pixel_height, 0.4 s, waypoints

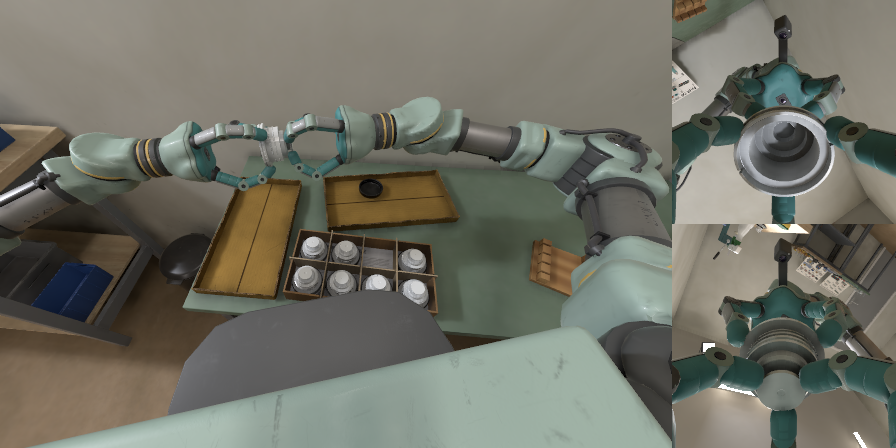R -84 262 352, -98 2 -18, 18 0 -98, 26, tips 0 -23 132, 17 10 132, -18 10 132. L -122 262 346, 98 0 19, -19 0 98, 61, tips 0 39 146, 33 -20 146, -33 -19 146. Base. Camera 592, 0 81 58, 100 0 0

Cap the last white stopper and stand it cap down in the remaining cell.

R285143330500500500483t500509496i489493494m510494494 L262145330500500500505t500503500i502498500m497499500 B500500500
